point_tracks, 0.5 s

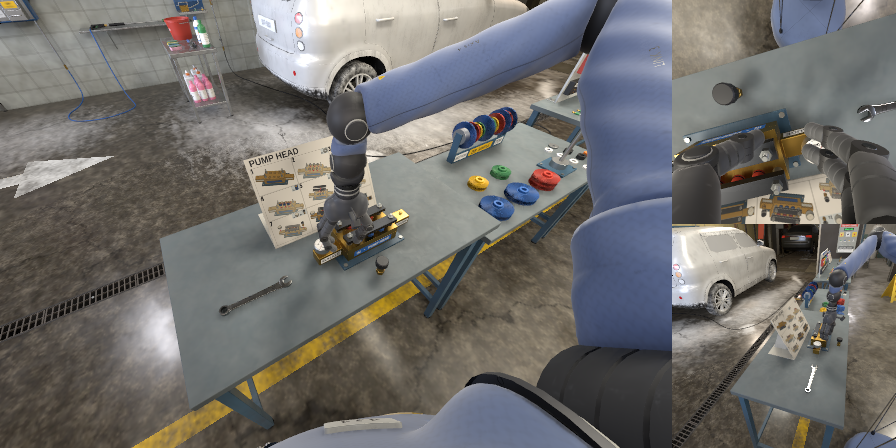R 24 46 741, 0 69 73, -98 15 -15, 50, tips 0 -37 177, 15 36 179, -15 35 178. Base. Head -15 46. Camera 695, 0 -69 -72
0: (344.9, 208.7, 0.654)
1: (355.3, 237.2, 0.747)
2: (331.6, 241.1, 0.736)
3: (0.000, -0.037, 0.177)
4: (0.015, 0.036, 0.179)
5: (-0.015, 0.035, 0.178)
base: (0.000, 0.000, 0.000)
head: (-0.261, 0.805)

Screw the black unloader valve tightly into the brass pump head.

0: (363.6, 212.1, 0.642)
1: (364.8, 234.3, 0.751)
2: (355.1, 251.7, 0.707)
4: (0.015, 0.035, 0.179)
5: (-0.015, 0.035, 0.179)
